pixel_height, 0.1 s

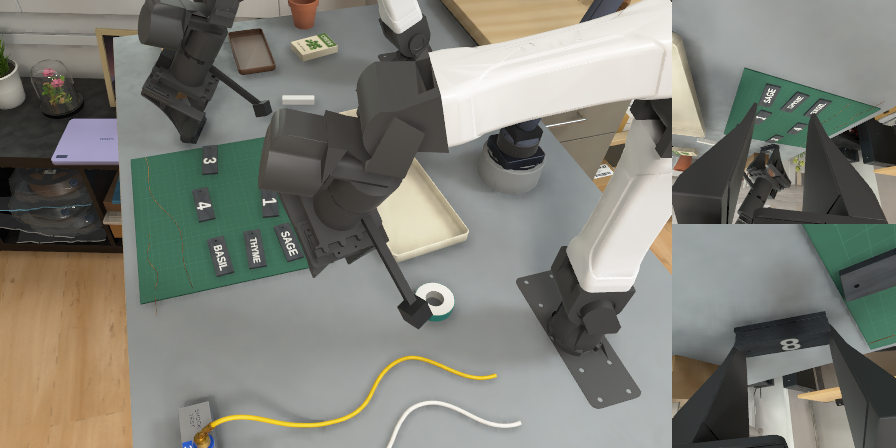R -240 625 797, -49 87 5, -11 0 -99, 69. L 4 522 407, -27 88 39, -88 -6 -48, 44. Camera 640, 1 74 67, 100 -1 0

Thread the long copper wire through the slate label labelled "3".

R193122015500500500506
